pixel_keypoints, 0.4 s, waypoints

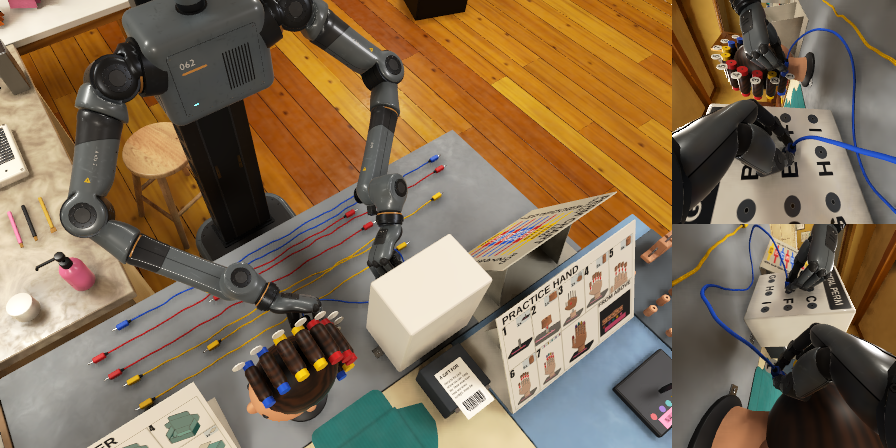R -45 256 1121, 37 91 21, 93 -37 -2, 0, tips 17 34 123, 24 56 124, 6 45 63, -14 43 57. L 142 138 1183, 47 84 26, 63 -53 56, 0, tips 15 -34 123, 24 -56 124, 6 -45 64, -14 -43 56. Camera 1196, -1 -54 -84

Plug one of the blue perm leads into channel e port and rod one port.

R460600500476671499484667499t505521492i498480490m500500500r500500500 L537524500562583500558590500t504479492i498520490m500500500r500500500
